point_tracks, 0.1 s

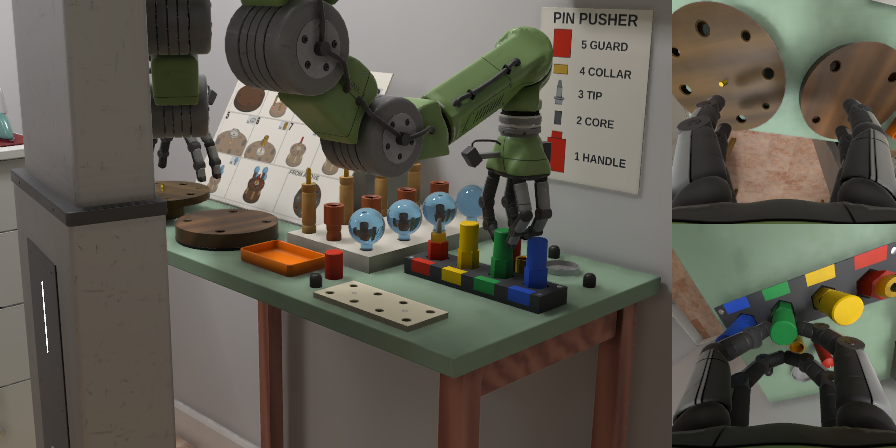R 260 17 1383, 0 97 25, -43 -23 87, 21, tips 19 -19 145, 18 18 144, -18 5 140, -18 -4 140. L -284 -103 1740, 0 97 25, 77 16 -62, 126, tips 18 74 147, 18 -74 147, -18 -74 147, -18 74 147. Base. Camera 448, 0 -97 -25
0: (517.4, 153.1, 1.353)
1: (521.8, 237.7, 1.365)
2: (505.1, 231.1, 1.401)
3: (0.019, -0.019, 0.145)
4: (0.018, 0.018, 0.144)
5: (-0.018, 0.005, 0.140)
6: (-0.018, -0.004, 0.140)
10: (177.4, 101.5, 1.709)
11: (207.5, 172.1, 1.694)
12: (154.1, 162.1, 1.785)
13: (0.018, 0.074, 0.147)
14: (0.018, -0.074, 0.147)
15: (-0.018, -0.074, 0.147)
16: (-0.018, 0.074, 0.147)
base: (0.000, 0.000, 0.000)

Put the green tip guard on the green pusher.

0: (516.8, 155.8, 1.353)
1: (518.1, 239.1, 1.372)
2: (507.5, 234.8, 1.395)
3: (0.019, 0.015, 0.126)
4: (0.018, -0.027, 0.116)
5: (-0.018, -0.024, 0.119)
6: (-0.018, 0.025, 0.119)
10: (177.8, 101.6, 1.710)
11: (207.8, 172.2, 1.695)
12: (154.5, 162.1, 1.785)
